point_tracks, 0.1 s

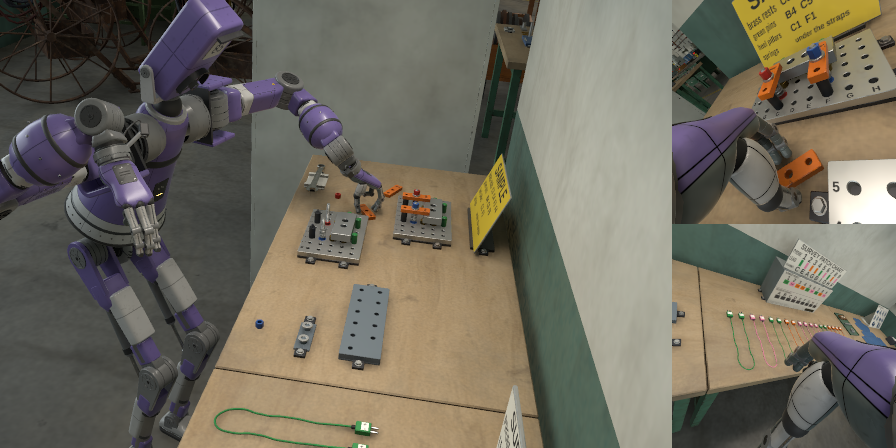R -367 17 1235, -7 87 48, 62 42 -66, 96, tips 15 -12 123, 21 106 124, 4 106 125, -13 107 122. L 96 -50 2042, -7 87 48, -92 13 -36, 38, tips 15 -20 125, 24 -73 125, 6 -74 125, -10 -40 66. Base. Camera 954, 7 -87 -48
0: (134.0, 174.1, 1.177)
1: (126.5, 219.5, 1.273)
2: (152.8, 245.7, 1.196)
3: (0.015, -0.012, 0.123)
4: (0.021, 0.106, 0.124)
5: (0.004, 0.106, 0.125)
6: (-0.013, 0.107, 0.122)
10: (369.8, 171.8, 1.984)
11: (357.4, 208.1, 2.031)
12: (374.5, 205.9, 2.052)
13: (0.015, -0.020, 0.125)
14: (0.024, -0.073, 0.125)
15: (0.006, -0.074, 0.125)
16: (-0.010, -0.040, 0.066)
base: (0.000, 0.000, 0.000)

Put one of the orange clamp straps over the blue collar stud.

0: (134.0, 174.1, 1.177)
1: (126.4, 219.4, 1.273)
2: (152.7, 245.7, 1.196)
10: (369.6, 173.2, 1.986)
11: (357.3, 209.4, 2.034)
12: (374.4, 207.2, 2.055)
15: (0.007, -0.074, 0.126)
16: (-0.010, -0.040, 0.065)
